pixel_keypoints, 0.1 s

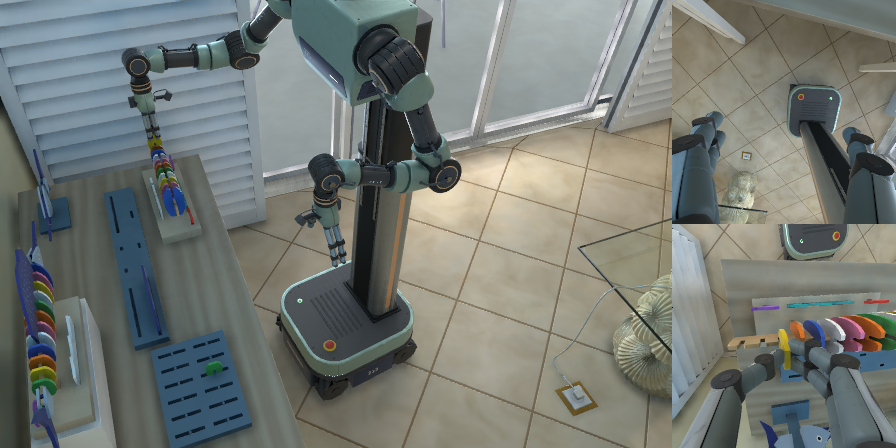R -574 -282 1890, 3 79 61, 40 55 -73, 0, tips 0 -6 144, 12 11 147, -12 11 147. L -30 45 1568, -3 70 72, -50 -63 59, 126, tips 0 75 145, 12 -74 147, -12 -74 147. Base. Camera 1375, 3 -70 -72

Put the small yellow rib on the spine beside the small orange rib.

R310320508318370506319373509t500511495i500487494m500486494 L488475500474498500502552500 B500500500
